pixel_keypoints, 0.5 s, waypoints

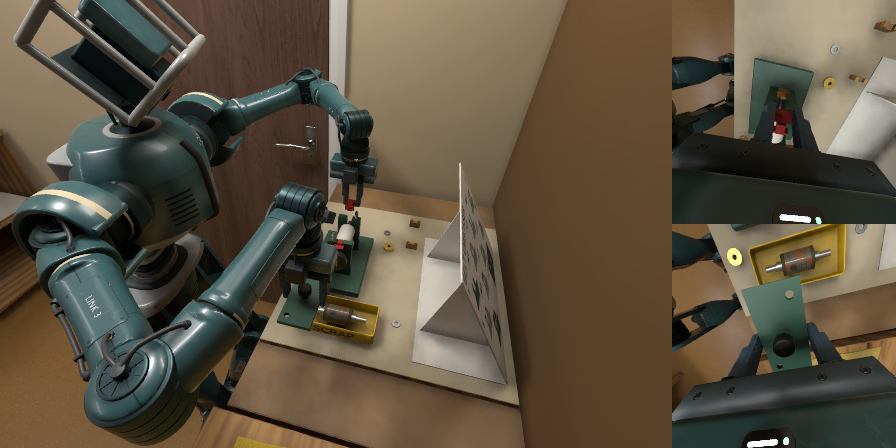R -59 134 669, -2 78 63, 96 18 -19, 62. L 43 -62 928, -2 78 63, 96 18 -20, 23. Base. Camera 715, 2 -78 -63

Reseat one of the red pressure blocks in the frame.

R466532499450596498487609501 L516413515520473514508470512 B500500500
